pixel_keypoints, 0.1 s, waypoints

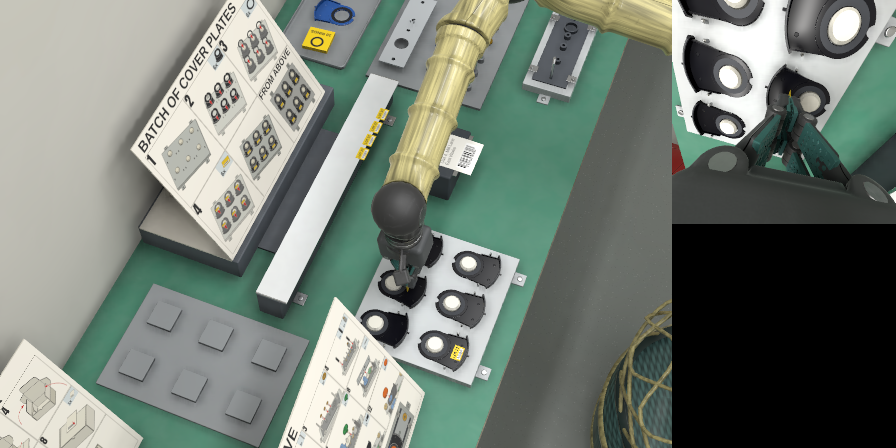R 134 84 1913, 15 47 87, -91 -28 30, 0. Base. Camera 1716, -4 -54 -84

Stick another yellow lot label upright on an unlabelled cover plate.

R568530505579577505569573505 B500500500
